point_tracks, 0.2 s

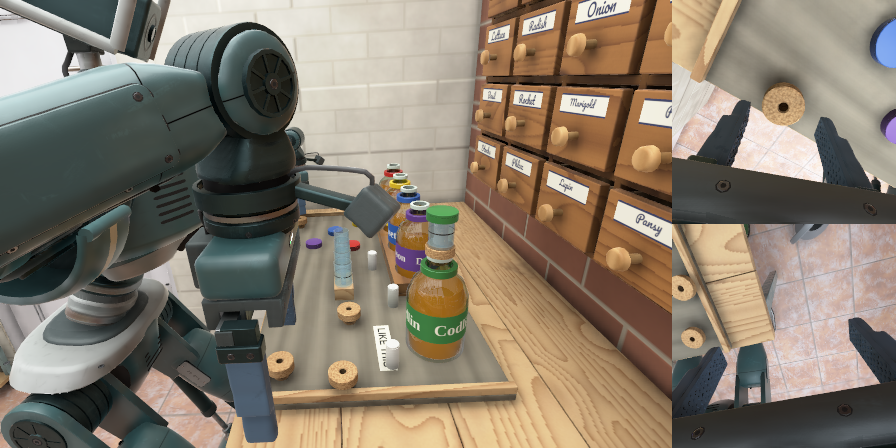R -50 110 292, 5 92 38, 0 38 -93, 110. L -114 -53 1102, 6 92 38, 35 34 -87, 59. Base. Camera 443, -5 -92 -38
0: (253.2, 221.2, 0.246)
1: (284.1, 308.8, 0.352)
2: (257.9, 429.1, 0.232)
10: (294.5, 168.0, 1.056)
11: (301.8, 209.9, 1.068)
12: (295.2, 202.2, 1.137)
base: (0.000, 0.000, 0.000)

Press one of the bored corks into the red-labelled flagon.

0: (253.0, 221.6, 0.246)
1: (284.0, 309.1, 0.352)
2: (257.6, 429.4, 0.232)
10: (294.8, 174.1, 1.063)
11: (301.9, 215.7, 1.074)
12: (295.4, 207.7, 1.143)
